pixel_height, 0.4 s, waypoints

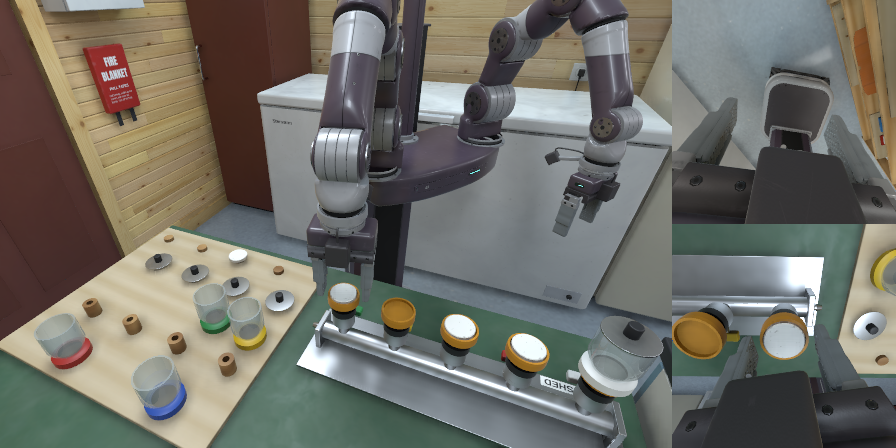R 6 392 418, 1 100 0, -98 1 21, 61. L 534 442 675, 0 100 0, -86 0 -51, 94. Base. Camera 537, -1 54 84, 100 2 0

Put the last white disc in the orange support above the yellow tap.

R341279159499501500500 L574222095500500500500 B500500500
